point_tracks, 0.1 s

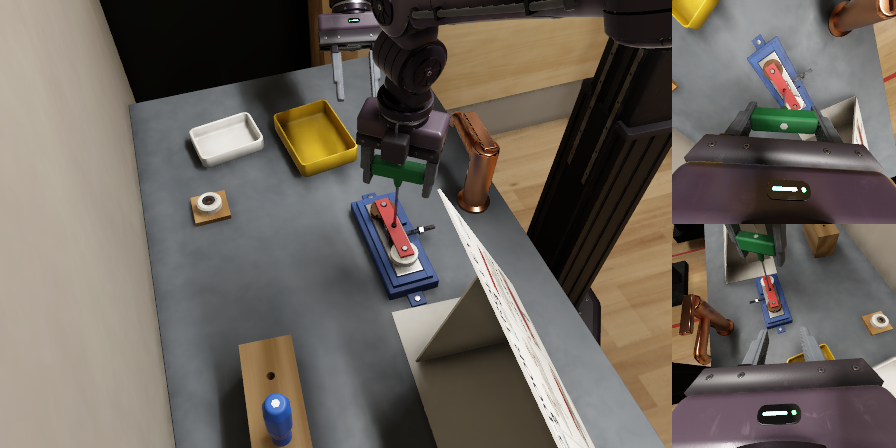R 35 -211 947, 8 100 4, -100 8 -4, 45. L 87 -62 839, 2 63 78, 94 25 -22, 76. Base. Camera 774, -2 -63 -78
0: (351.2, 15.5, 0.942)
1: (376.7, 89.9, 0.948)
2: (336.6, 92.7, 0.946)
10: (402.8, 114.1, 0.745)
11: (429.5, 187.4, 0.828)
12: (364.4, 171.5, 0.849)
base: (0.000, 0.000, 0.000)

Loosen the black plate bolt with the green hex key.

0: (351.4, 15.4, 0.942)
1: (376.9, 89.9, 0.948)
2: (336.8, 92.6, 0.945)
10: (403.9, 115.8, 0.746)
11: (427.4, 177.9, 0.842)
12: (367.7, 183.7, 0.837)
